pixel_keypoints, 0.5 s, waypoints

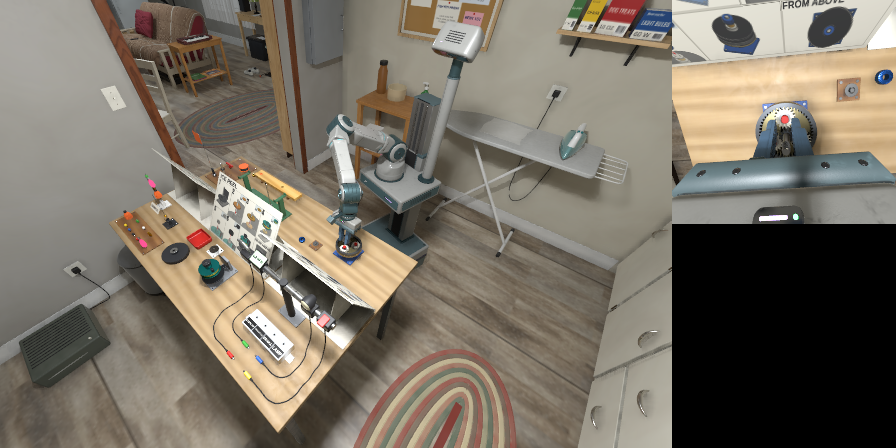R 33 62 1146, -8 77 63, -75 -46 47, 19. Base. Camera 1811, -1 -69 -72

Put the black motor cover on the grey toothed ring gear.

R490454437488503418475488436 B500500500
